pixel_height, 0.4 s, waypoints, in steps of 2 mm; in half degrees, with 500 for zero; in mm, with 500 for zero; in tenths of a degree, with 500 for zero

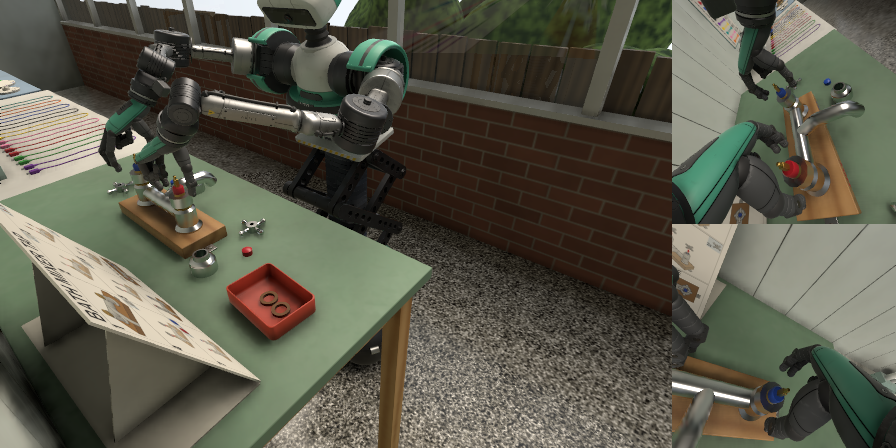R -483 389 858, -1 100 0, -84 0 -54, 66, tips 14 7 124, 24 87 125, 7 88 125, -10 40 62, -22 40 55. L -351 397 738, -1 100 0, 89 1 -46, 68, tips 16 -4 124, 23 -88 126, 6 -87 126, -10 -40 61, -22 -40 55. Base. Camera 1380, -2 56 83, 100 4 0

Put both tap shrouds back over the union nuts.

R130135525500489500503t500499500i500501500m500501500r500500503l500500503 L170168512500499500501t499500501i500499500m500499500r500500503l500500503 B500500500
